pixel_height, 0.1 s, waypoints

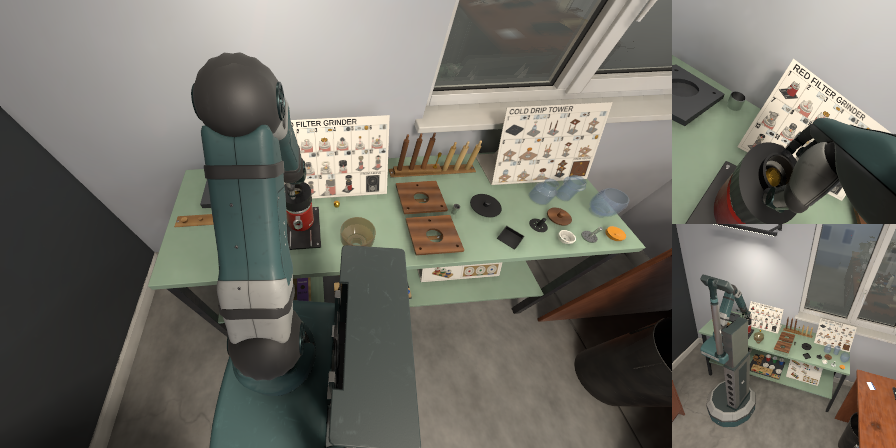R -136 676 627, -10 99 2, 12 0 99, 30, tips 14 16 124, 15 78 125, 6 45 63. Base. Head -86 54. Camera 861, 0 81 58, 100 0 0

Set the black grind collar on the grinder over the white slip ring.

R294188185500507505486t504527493i503473493m500500501 B499500500 E502500
